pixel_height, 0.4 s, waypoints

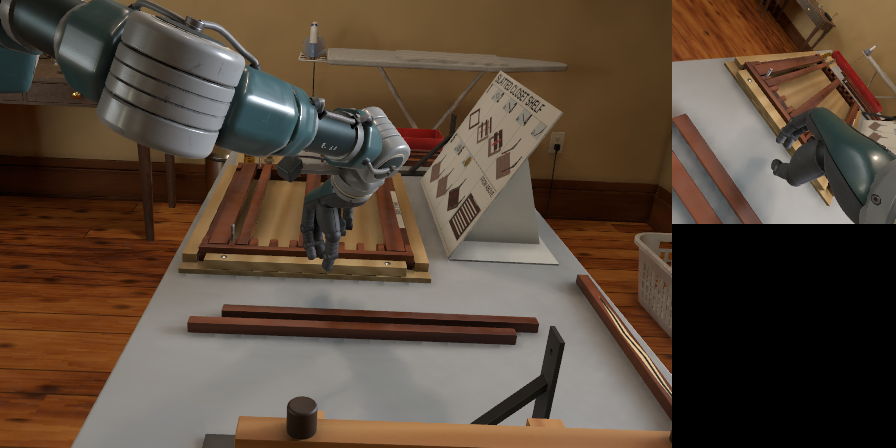R -2 398 853, 0 100 0, -40 0 92, 24, tips 15 28 124, 23 67 126, 7 67 125, -10 40 66, -21 39 60. Base. Camera 464, 2 38 93, 100 -5 0

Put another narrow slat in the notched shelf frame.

R353306045499547500499t500500500i500500500m500500500r500500500l500500500 B500500500
